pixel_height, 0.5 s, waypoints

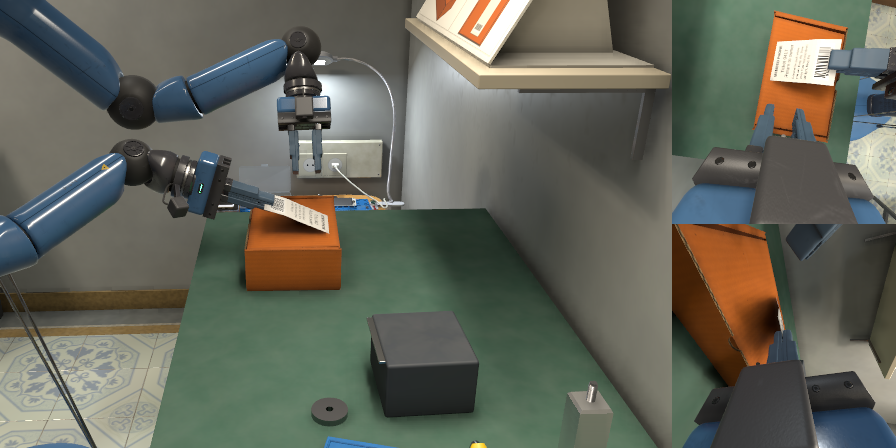R -110 425 1079, 95 31 5, 31 -95 1, 0. L -47 398 1187, 7 85 -53, -100 3 -7, 28. Base. Camera 542, 1 40 92, 100 -1 0

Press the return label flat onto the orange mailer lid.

R261216090 L306190126 B500500500
